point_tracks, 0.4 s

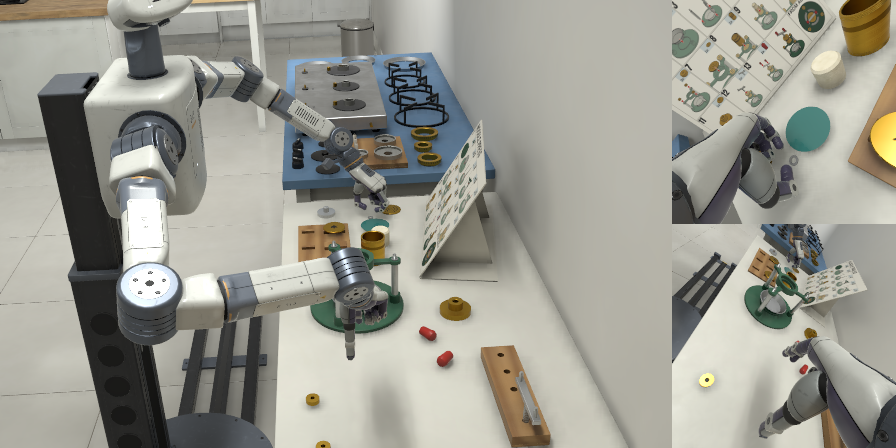R 39 207 1482, 4 89 46, 24 -46 86, 96, tips 15 -9 124, 24 103 125, 6 103 125, -10 40 66, -21 39 59. L 100 -35 2270, 4 89 46, -88 -18 43, 13, tips 17 -27 106, 18 -67 107, 6 -43 74, -10 -40 66, -22 -39 59. Base. Camera 1047, -4 -88 -47
0: (354.1, 279.1, 1.427)
1: (349.1, 352.5, 1.432)
2: (362.6, 316.6, 1.532)
3: (0.015, -0.009, 0.124)
4: (0.024, 0.103, 0.125)
5: (0.006, 0.103, 0.125)
6: (-0.010, 0.040, 0.066)
7: (-0.021, 0.039, 0.059)
10: (369.1, 172.3, 2.214)
11: (364.7, 209.6, 2.277)
12: (375.1, 211.7, 2.263)
13: (0.017, -0.027, 0.106)
14: (0.018, -0.067, 0.107)
15: (0.006, -0.043, 0.074)
16: (-0.010, -0.040, 0.066)
17: (-0.022, -0.039, 0.059)
base: (0.000, 0.000, 0.000)

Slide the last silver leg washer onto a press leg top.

0: (354.1, 279.3, 1.426)
1: (349.2, 352.6, 1.432)
2: (362.6, 316.7, 1.532)
3: (0.015, -0.010, 0.124)
10: (369.3, 178.2, 2.221)
11: (364.8, 215.2, 2.284)
12: (375.5, 217.4, 2.270)
14: (0.017, -0.068, 0.108)
15: (0.006, -0.044, 0.075)
17: (-0.021, -0.039, 0.059)
